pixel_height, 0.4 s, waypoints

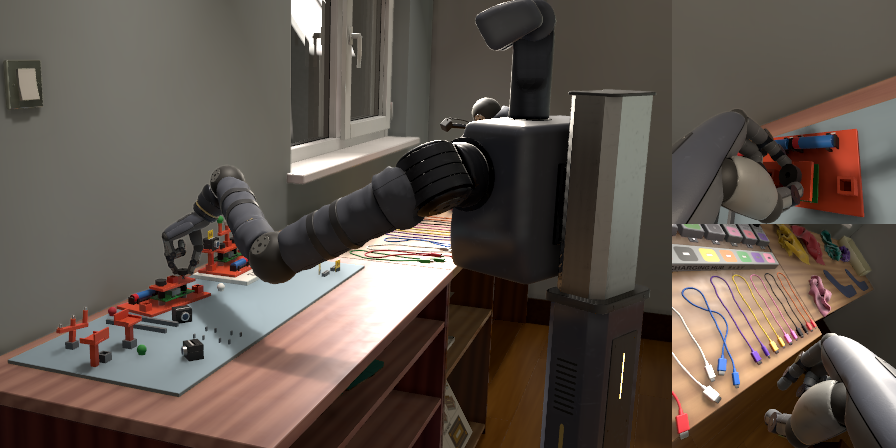R 377 340 2174, 9 100 2, -9 -1 100, 13, tips 15 27 124, 15 66 126, 7 44 74, -10 40 66, -22 39 60. L -328 471 1711, 0 100 0, 100 0 -4, 8, tips 16 -30 124, 15 -62 125, 7 -45 63, -10 -43 56, -22 -42 51. Base. Camera 551, 0 21 98, 100 -2 0

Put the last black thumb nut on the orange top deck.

R472180211500500500499t500500500i500500500m500500500r500500500l500500500 L182271073500500500492t502484495i503515495m500500500r500500500l500500500 B500500500
